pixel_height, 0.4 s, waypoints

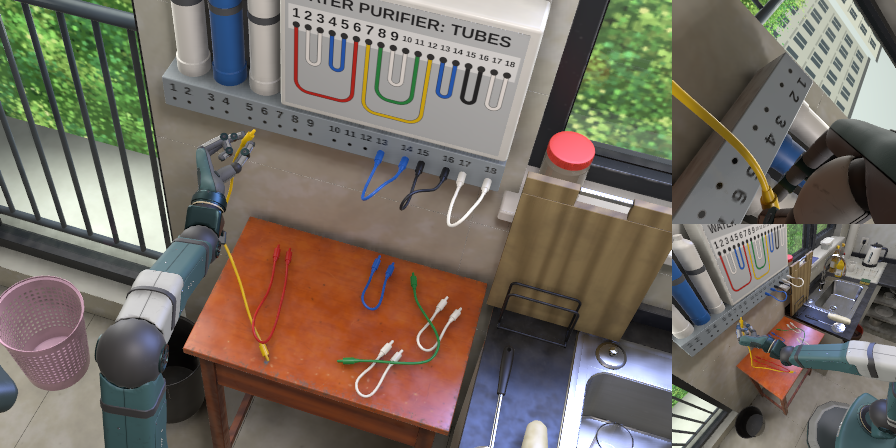R -127 1197 1170, 71 -14 69, -69 -28 66, 3, tips 15 33 124, 16 58 126, 7 45 63. Base. Camera 1649, 3 78 63, 100 -4 0

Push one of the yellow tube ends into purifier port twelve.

R232110550517498496497t502509498i501492498m500500501 B500500500
